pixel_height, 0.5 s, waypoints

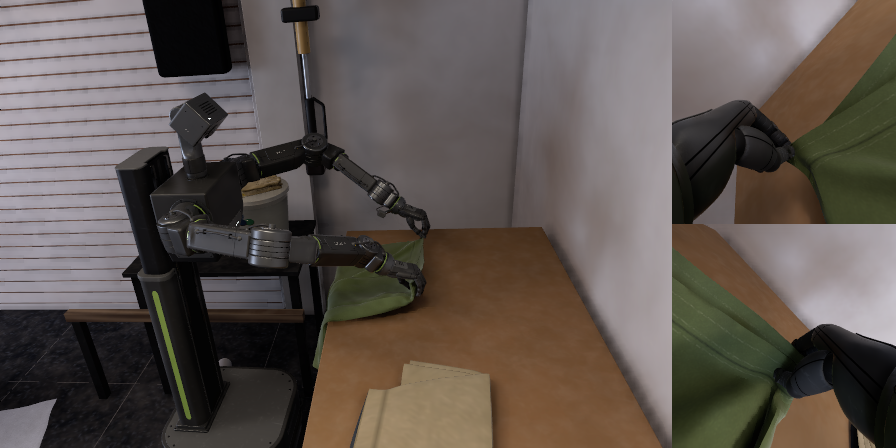R 155 816 1236, 26 97 1, 97 -26 3, 0, tips 15 42 100, 18 53 105, 3 48 104, -10 46 102, -23 48 92. L 226 815 1565, 25 97 -7, -92 26 30, 0, tips 14 -41 102, 14 -48 106, 4 -41 104, -10 -39 102, -23 -41 92. Base. Camera 888, -3 43 90, 100 8 0

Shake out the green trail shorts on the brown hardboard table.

R413289071t500512494i499486495m501496498r500501500l500500500 L421234072500500500500t502484491i502517493m500503498r500499500l500500500 B605500499
